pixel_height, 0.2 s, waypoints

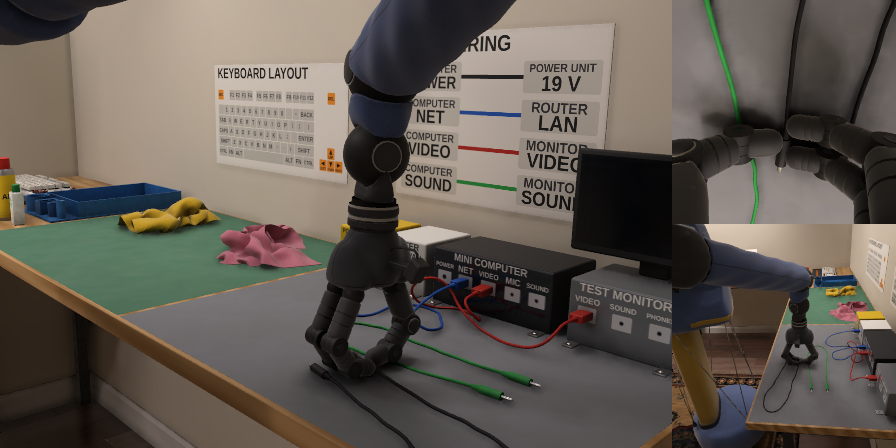R 39 346 802, -3 100 -2, -80 -3 -60, 2, tips 0 -13 156, 15 11 158, -15 12 158. Base. Camera 345, 0 20 98, 100 -1 0

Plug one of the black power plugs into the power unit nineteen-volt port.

R364362008500501500498t500511494i500491496m500491496
